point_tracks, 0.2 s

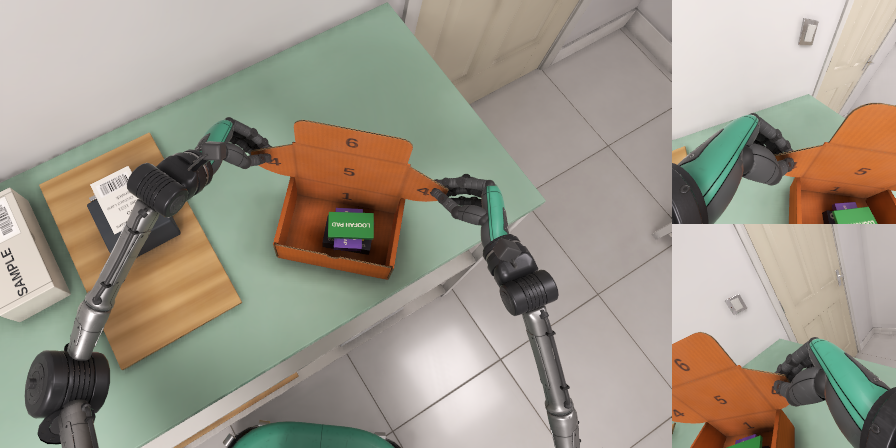R 177 -58 866, -77 -32 55, 49 -86 17, 0, tips 16 39 124, 23 52 126, 4 51 125, -12 50 122, -27 49 109. L -123 -123 879, 68 13 73, 18 93 -33, 0, tips 15 -38 123, 22 -49 124, 4 -52 125, -13 -56 121, -28 -49 110. Base. Camera 962, 2 -35 -94
0: (507.9, 210.7, 0.800)
1: (437.3, 193.6, 0.864)
2: (442.7, 183.6, 0.868)
3: (0.016, 0.039, 0.124)
4: (0.023, 0.052, 0.126)
5: (0.004, 0.051, 0.125)
6: (-0.012, 0.050, 0.122)
7: (-0.027, 0.049, 0.109)
10: (202.6, 132.8, 0.792)
11: (263.9, 156.3, 0.875)
12: (262.4, 146.0, 0.882)
13: (0.015, -0.038, 0.123)
14: (0.022, -0.049, 0.124)
15: (0.004, -0.052, 0.125)
16: (-0.013, -0.056, 0.121)
17: (-0.028, -0.049, 0.110)
base: (0.000, 0.000, 0.000)

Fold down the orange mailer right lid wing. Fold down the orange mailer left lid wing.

0: (496.2, 228.0, 0.794)
1: (430.6, 200.3, 0.861)
2: (437.6, 191.1, 0.864)
3: (0.017, 0.061, 0.115)
4: (0.020, 0.038, 0.120)
5: (0.004, 0.047, 0.123)
6: (-0.012, 0.046, 0.121)
10: (206.3, 147.1, 0.783)
11: (267.2, 163.5, 0.871)
12: (264.1, 153.5, 0.878)
13: (0.017, -0.054, 0.117)
14: (0.020, -0.041, 0.120)
15: (0.005, -0.044, 0.121)
16: (-0.013, -0.054, 0.121)
